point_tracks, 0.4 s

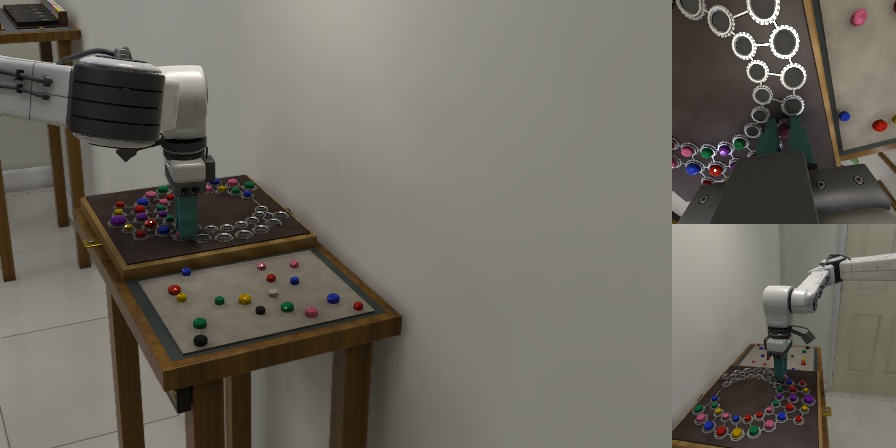R -241 4 1363, -4 92 40, 33 39 -86, 16. Base. Camera 600, 4 -92 -40
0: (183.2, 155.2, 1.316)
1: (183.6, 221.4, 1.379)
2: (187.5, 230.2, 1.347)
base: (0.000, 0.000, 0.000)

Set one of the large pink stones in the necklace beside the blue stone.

0: (183.1, 154.1, 1.315)
1: (182.6, 218.6, 1.385)
2: (188.2, 231.1, 1.340)
